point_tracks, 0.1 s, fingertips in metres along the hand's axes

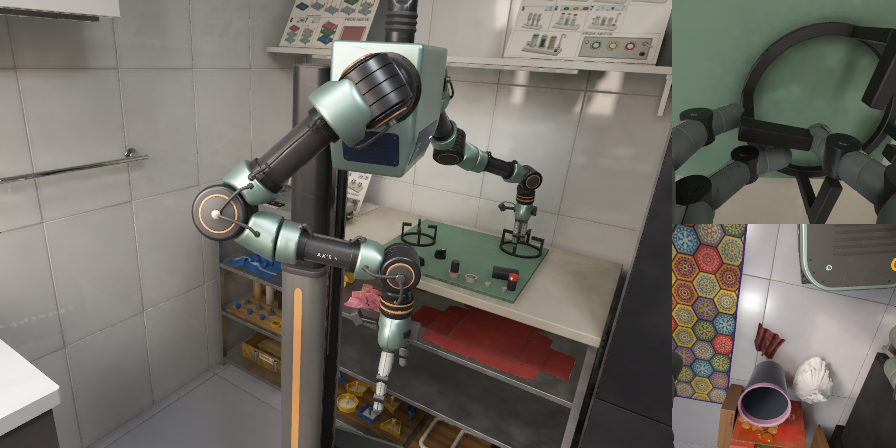R 100 295 893, -4 94 34, 34 -31 89, 126, tips 0 -75 146, 12 74 147, -12 74 147. L 653 53 1678, 6 88 46, 45 -44 78, 22, tips 0 22 144, 12 -32 147, -12 -2 140. Base. Camera 1446, 5 -94 -34
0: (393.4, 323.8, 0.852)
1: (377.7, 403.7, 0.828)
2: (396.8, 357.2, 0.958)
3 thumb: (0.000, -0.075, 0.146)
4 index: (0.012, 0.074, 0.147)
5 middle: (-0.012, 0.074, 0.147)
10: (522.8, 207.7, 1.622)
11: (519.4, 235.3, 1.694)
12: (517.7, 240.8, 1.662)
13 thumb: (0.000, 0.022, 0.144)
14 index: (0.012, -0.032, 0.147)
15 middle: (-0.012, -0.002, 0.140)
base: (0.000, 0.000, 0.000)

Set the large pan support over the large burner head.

0: (393.4, 324.0, 0.852)
1: (377.7, 403.9, 0.828)
2: (396.7, 357.3, 0.957)
10: (522.9, 207.1, 1.621)
11: (519.3, 235.6, 1.688)
12: (518.2, 239.1, 1.667)
13 thumb: (0.000, -0.004, 0.132)
14 index: (0.012, -0.001, 0.137)
